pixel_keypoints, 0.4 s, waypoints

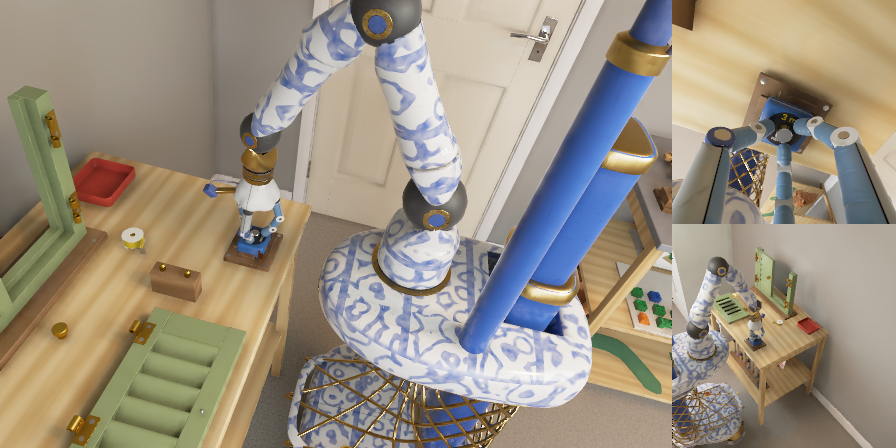R -174 15 1077, -15 71 68, 31 -62 72, 27, tips 0 -21 146, 19 10 146, -18 11 146. Base. Camera 823, 14 -72 -68

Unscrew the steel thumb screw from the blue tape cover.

R421445501406511509431508493t500500500i500500500m500500500 B500500500
